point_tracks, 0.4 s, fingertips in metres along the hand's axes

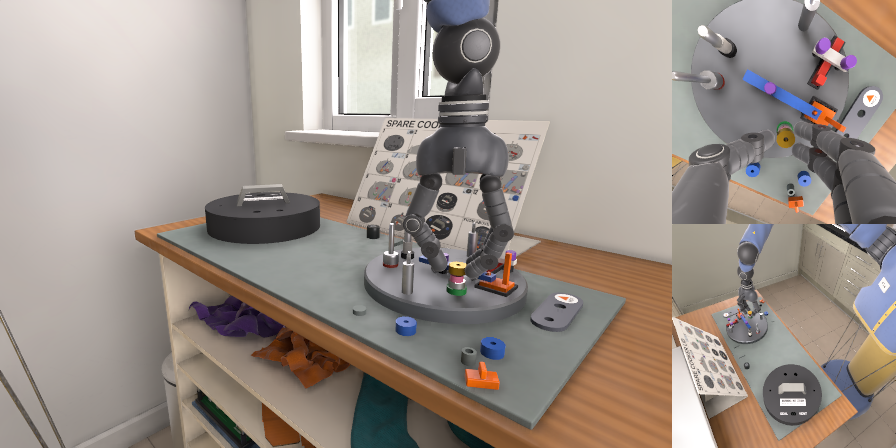R 164 47 563, 4 96 26, 95 5 -32, 23, tips 0 -24 177, 15 22 179, -15 22 178. Base. Camera 278, -1 -96 -27
0: (459.4, 169.3, 0.532)
1: (439.4, 256.2, 0.570)
2: (472.4, 258.7, 0.557)
3 thumb: (0.000, -0.024, 0.177)
4 index: (0.015, 0.022, 0.179)
5 middle: (-0.015, 0.022, 0.178)
base: (0.000, 0.000, 0.000)

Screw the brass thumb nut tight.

0: (460.2, 168.9, 0.534)
1: (449.7, 255.4, 0.572)
2: (463.3, 258.8, 0.557)
3 thumb: (0.000, -0.018, 0.177)
4 index: (0.015, 0.016, 0.179)
5 middle: (-0.015, 0.017, 0.178)
